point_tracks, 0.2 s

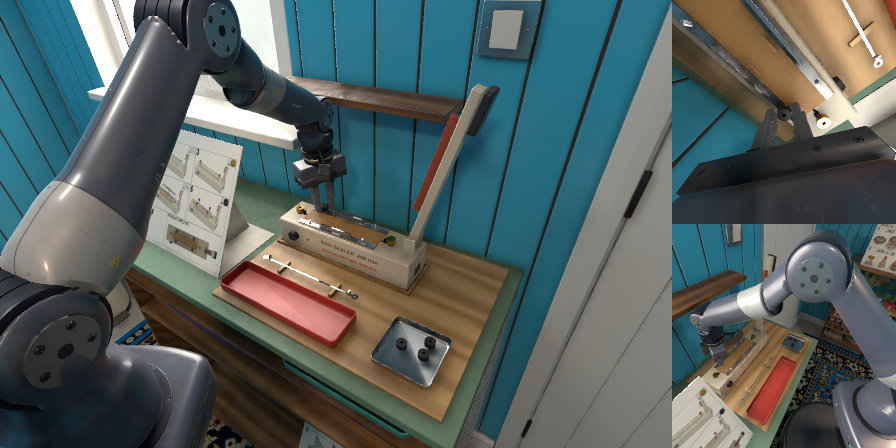R -28 -47 909, 9 78 62, -88 36 -32, 23. Base. Camera 600, -6 -81 -59
0: (317.6, 158.5, 0.834)
1: (331.4, 200.1, 0.916)
2: (315.2, 206.3, 0.902)
base: (0.000, 0.000, 0.000)

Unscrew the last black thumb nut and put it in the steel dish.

0: (317.5, 158.1, 0.835)
1: (329.6, 199.8, 0.917)
2: (316.8, 206.0, 0.902)
